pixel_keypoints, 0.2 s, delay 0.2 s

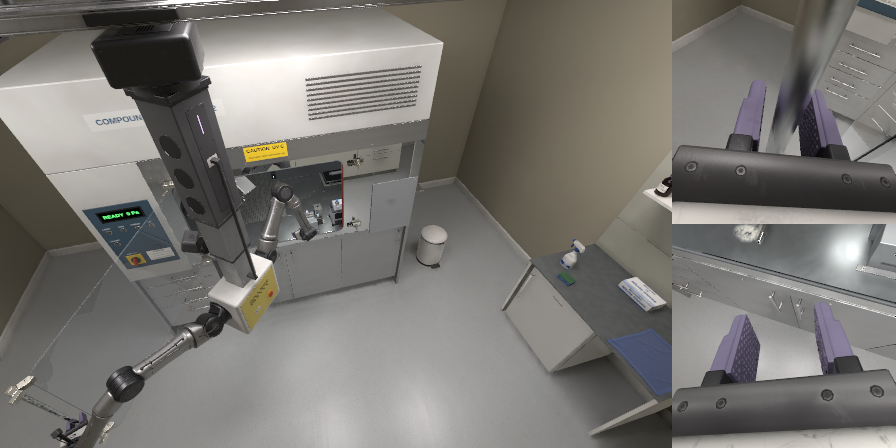R -255 58 2097, -52 0 85, 76 -46 46, 50. L -1089 823 1333, -58 -44 69, 81 -42 41, 32. Base. Camera 1722, -2 -72 -69

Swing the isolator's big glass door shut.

L243829500247786498237795502 B500500500
